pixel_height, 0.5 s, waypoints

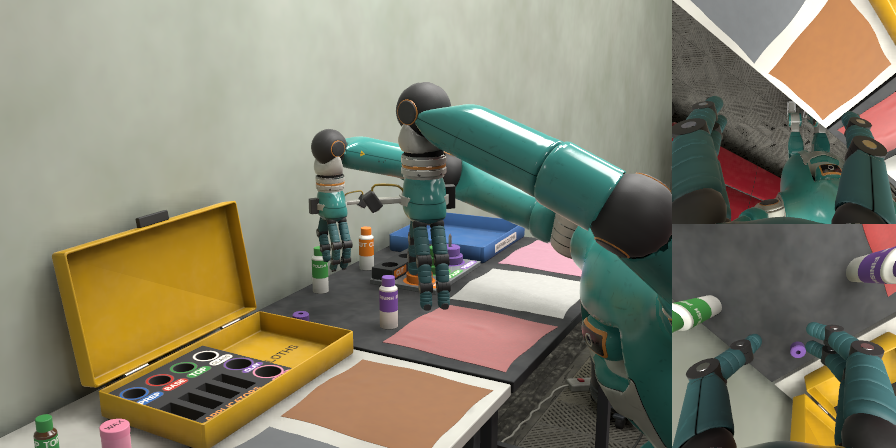R -21 479 1612, 0 100 0, 38 0 -93, 49, tips 0 -34 146, 12 32 146, -12 32 146. L 111 350 1061, 0 100 0, -9 0 100, 126, tips 0 75 145, 12 -74 147, -12 -74 147. Base. Camera 597, -1 24 97, 100 3 0

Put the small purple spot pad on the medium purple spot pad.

R301277094500500501499t500500499i500500500m500500500 L423280247 B500500500
